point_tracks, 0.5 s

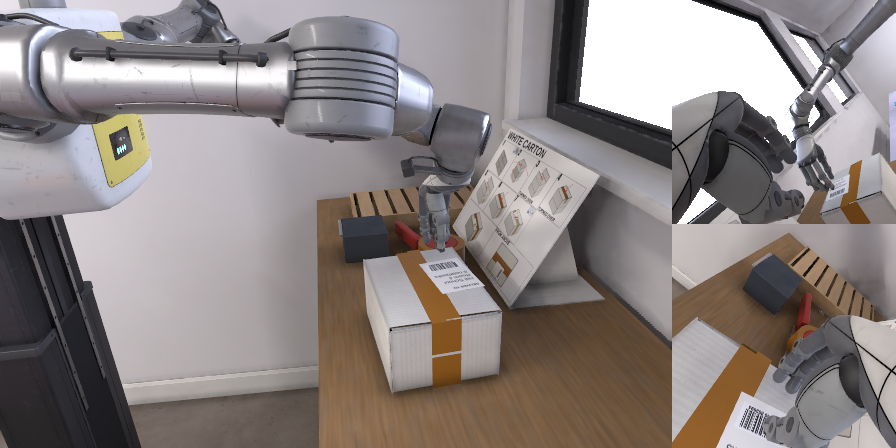R 183 29 908, 10 95 30, -10 -29 95, 34, tips 15 28 134, 25 79 136, 6 77 137, -11 74 131. L -10 -218 1161, 35 86 -38, -23 47 85, 26, tips 15 -29 134, 25 -72 135, 6 -72 135, -11 -72 131. Base. Camera 1365, -9 -92 -38
0: (432.3, 174.6, 0.873)
1: (439.3, 243.5, 0.883)
2: (430.7, 234.0, 0.934)
3: (0.015, 0.028, 0.134)
4: (0.025, 0.079, 0.136)
5: (0.006, 0.077, 0.137)
6: (-0.011, 0.074, 0.131)
10: (313.8, 91.0, 1.207)
11: (328.7, 135.9, 1.181)
12: (333.0, 123.5, 1.142)
13: (0.015, -0.029, 0.134)
14: (0.025, -0.072, 0.135)
15: (0.006, -0.072, 0.135)
16: (-0.011, -0.072, 0.131)
base: (0.000, 0.000, 0.000)

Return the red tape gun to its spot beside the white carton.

0: (428.4, 146.4, 0.872)
1: (435.0, 215.4, 0.884)
2: (427.3, 208.0, 0.932)
3: (0.015, 0.027, 0.134)
4: (0.025, 0.075, 0.136)
5: (0.006, 0.074, 0.136)
6: (-0.011, 0.075, 0.132)
10: (313.5, 91.0, 1.207)
11: (328.3, 135.8, 1.181)
12: (332.7, 123.5, 1.142)
14: (0.025, -0.071, 0.135)
